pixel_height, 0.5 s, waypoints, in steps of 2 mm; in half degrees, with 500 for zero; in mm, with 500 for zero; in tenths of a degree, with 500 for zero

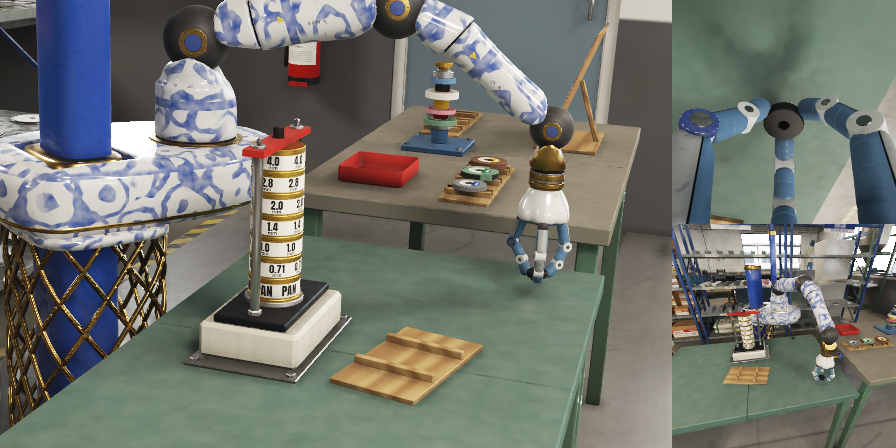R 377 601 1847, 0 100 0, 78 0 -63, 29, tips 0 -22 147, 19 11 146, -21 12 147. Base. Camera 1384, 1 28 96, 100 -4 0

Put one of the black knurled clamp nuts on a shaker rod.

R539251409500500500485t500508496i492495496m510493496 B500500500
